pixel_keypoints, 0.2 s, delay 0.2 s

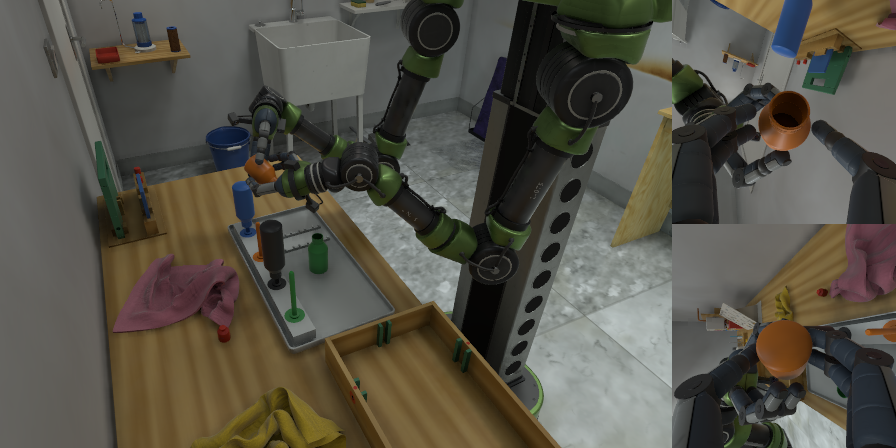R -169 -127 1048, -7 90 -44, -25 41 88, 40, tips 0 -29 145, 12 29 147, -12 29 147. L -155 -112 1039, -69 -20 69, -64 61 -46, 54, tips 0 36 145, 12 -35 147, -12 -35 147. Base. Camera 786, 0 -81 -58

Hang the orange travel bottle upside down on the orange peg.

R429346500423404506421419494t500510497i500492498m500491498 L471435483420439483447408487t500501500i500499500m500499500 B500500500
